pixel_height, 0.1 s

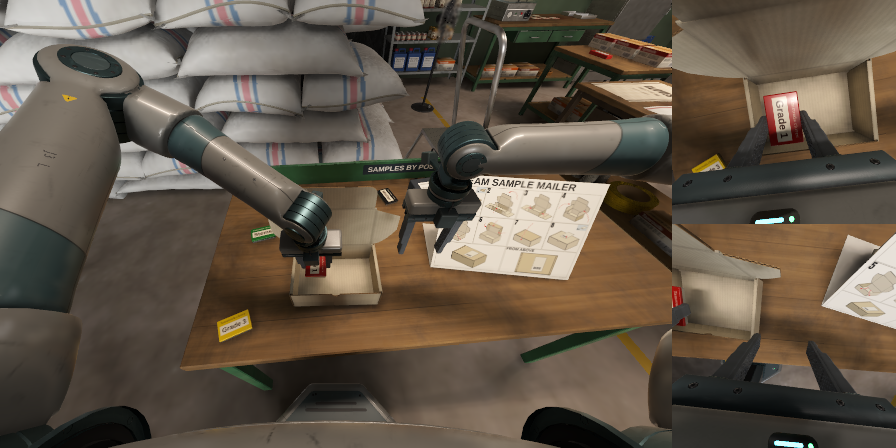R 201 459 325, 0 100 0, 100 0 3, 80. L -55 545 334, -1 97 25, 100 1 3, 54. Base. Head 0 49. Camera 672, 0 75 66, 100 0 0

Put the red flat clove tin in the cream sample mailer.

R419246212 L316269080500500500495 B500500500 E499500
